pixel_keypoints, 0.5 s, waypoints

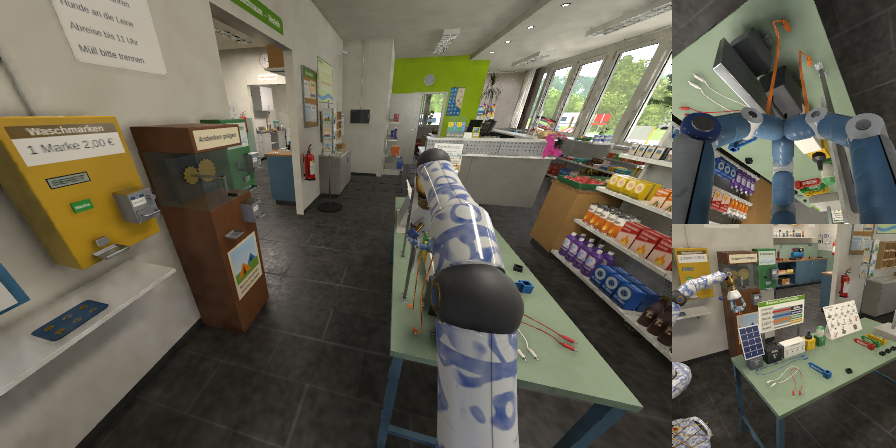R 264 72 645, 18 82 55, -29 -49 82, 0, tips 0 -8 133, 7 4 133, -8 4 133. Base. Camera 1483, 0 -90 -45

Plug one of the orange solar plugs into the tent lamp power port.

R597447449595508459593505449t500508494i490494492m511494492 B500500500
